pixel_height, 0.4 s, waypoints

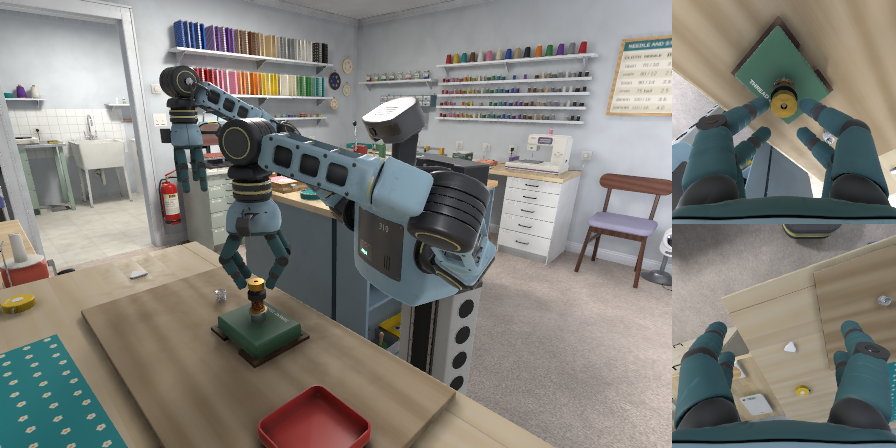R -344 175 865, 0 100 0, 46 0 -89, 112, tips 19 -66 131, 19 66 131, -19 66 131, -19 -66 131. L -128 272 557, 0 100 0, -100 0 -3, 29, tips 18 23 131, 19 -23 131, -19 -23 131, -19 23 131. Base. Camera 384, 0 31 95, 100 -1 0

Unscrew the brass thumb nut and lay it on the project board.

R190180209500500500500 L266277112500614500501t500501500i500500500m500499500r500500500 B501500500
